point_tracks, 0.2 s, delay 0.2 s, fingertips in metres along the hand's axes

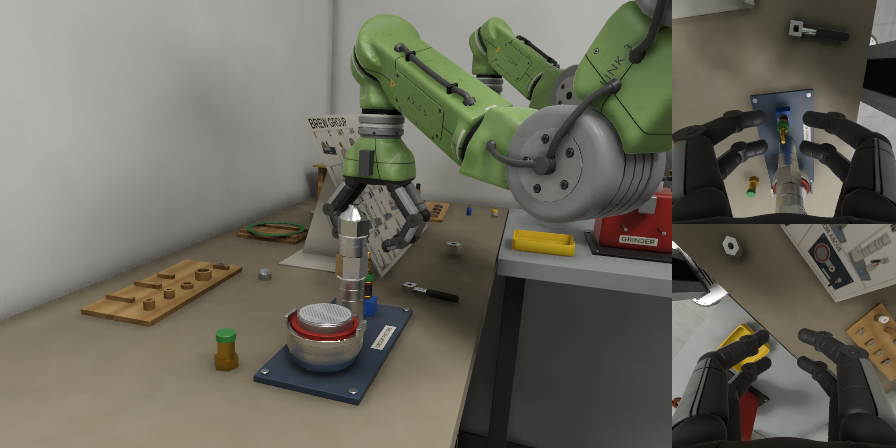R 314 -131 1137, -3 97 22, -47 -21 85, 31, tips 18 -23 146, 18 24 147, -18 24 147, -18 -24 147. L 53 31 718, -3 97 22, 88 13 -45, 35, tips 19 26 131, 18 -25 131, -18 -25 131, -18 26 131. Base. Camera 287, 3 -97 -22
0: (485.2, 105.8, 1.110)
1: (488.3, 163.9, 1.115)
2: (471.5, 161.2, 1.159)
3 thumb: (0.018, -0.023, 0.146)
4 index: (0.018, 0.024, 0.147)
5 middle: (-0.018, 0.024, 0.147)
6 ring: (-0.018, -0.024, 0.147)
10: (378.4, 158.1, 0.691)
11: (392.6, 249.1, 0.705)
12: (355.7, 242.9, 0.730)
13 thumb: (0.019, 0.026, 0.131)
14 index: (0.018, -0.025, 0.131)
15 middle: (-0.018, -0.025, 0.131)
16 ring: (-0.018, 0.026, 0.131)
base: (0.000, 0.000, 0.000)

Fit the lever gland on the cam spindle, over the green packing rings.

0: (485.3, 105.8, 1.110)
1: (488.4, 163.9, 1.115)
2: (471.6, 161.2, 1.159)
3 thumb: (0.018, -0.024, 0.146)
5 middle: (-0.018, 0.023, 0.147)
10: (405.9, 137.4, 0.743)
11: (417.2, 223.4, 0.752)
12: (384.4, 216.8, 0.788)
14 index: (0.018, -0.027, 0.131)
15 middle: (-0.018, -0.026, 0.131)
16 ring: (-0.018, 0.027, 0.131)
